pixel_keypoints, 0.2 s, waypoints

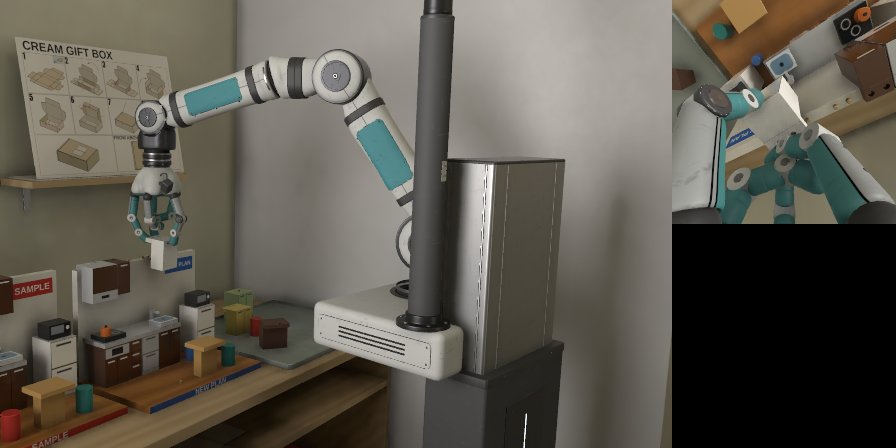R -383 25 1493, -3 99 16, -88 -10 47, 43, tips 0 -43 149, -13 4 121, 13 18 147, -12 19 147, 20 7 93. Base. Camera 534, 3 -99 -14

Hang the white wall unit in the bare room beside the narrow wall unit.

R307435485315521486299518483t500516493i499501498m497489495r503489496l500500501 B500500500
